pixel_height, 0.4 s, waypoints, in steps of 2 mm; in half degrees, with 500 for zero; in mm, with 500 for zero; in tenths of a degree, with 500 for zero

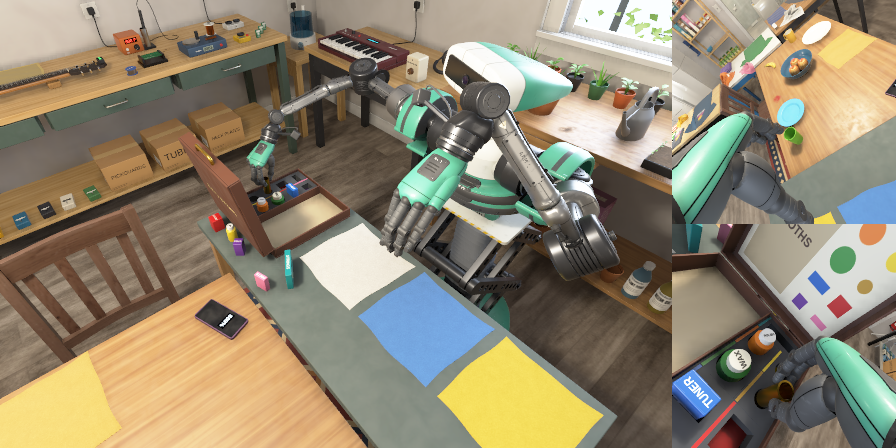R -280 855 1151, -1 100 0, -59 -1 -81, 18, tips 15 28 124, 23 60 125, 6 63 125, -10 43 56, -22 42 51. L 110 472 498, -1 100 0, 78 0 62, 96, tips 15 12 123, 21 -106 124, 4 -106 125, -13 -107 122, -28 -104 102. Base. Camera 1717, -3 68 73, 100 4 0

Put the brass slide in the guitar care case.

R266180431500500500485t501514496i499494498m500494497r500500500l501500500 L411224622 B500500500
